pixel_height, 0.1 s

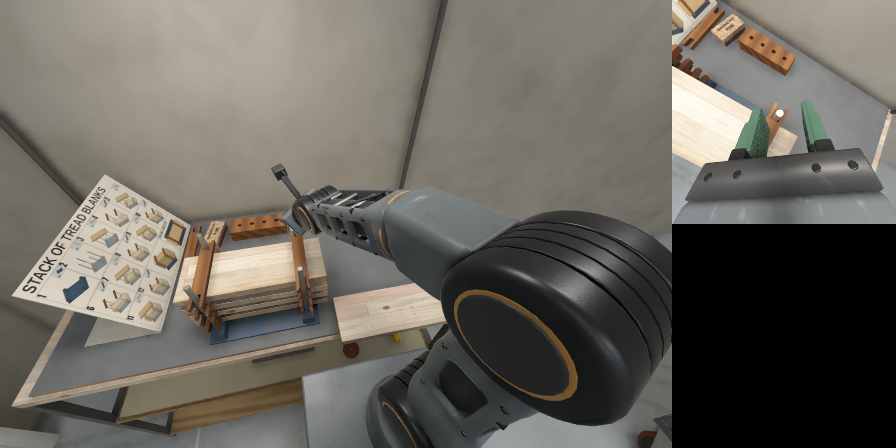R -100 427 454, -39 65 65, 64 -31 70, 42. Base. Head -12 46. Camera 727, 0 72 70, 100 0 0

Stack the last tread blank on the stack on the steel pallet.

R315209284526493488500 B500500500 E500500
